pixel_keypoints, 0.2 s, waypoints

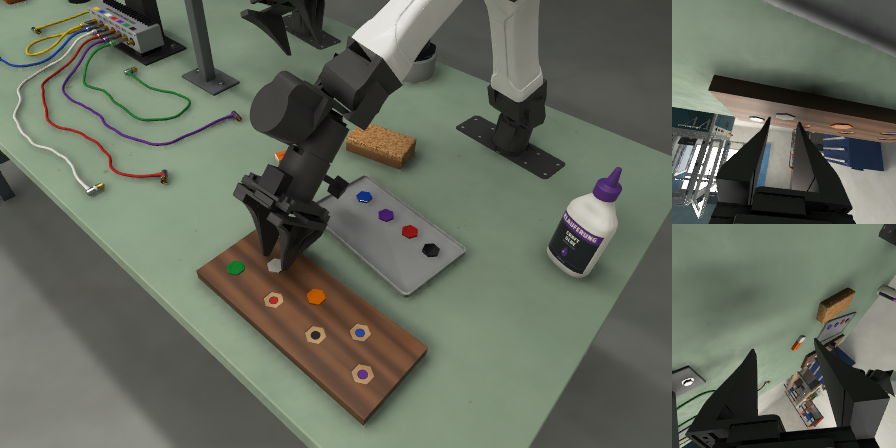R -64 -350 952, 19 98 12, 82 -9 -57, 75. L -78 43 666, -47 87 15, 74 48 -47, 34. Camera 545, 2 -69 -72

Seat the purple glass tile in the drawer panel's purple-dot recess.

R454140500 L489412500465544503438519497
